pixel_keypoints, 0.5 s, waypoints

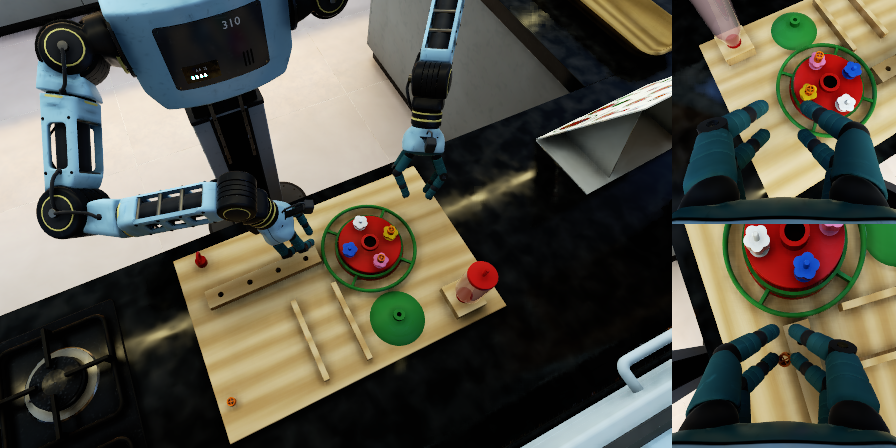R -74 31 885, 42 35 84, 15 88 -44, 8, tips 19 -12 131, 19 12 131, -19 15 132, -19 -14 132. L 172 -74 885, -5 92 40, -100 -7 2, 32, tips 19 24 131, 19 -24 131, -19 -24 131, -19 24 131. Base. Camera 880, 1 -46 -89

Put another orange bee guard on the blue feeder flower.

R493489484517513483518531483t500500500i500500500m500493498r500506498 L587363500569446500590448500i500500501m500501501r500500500 B500500500
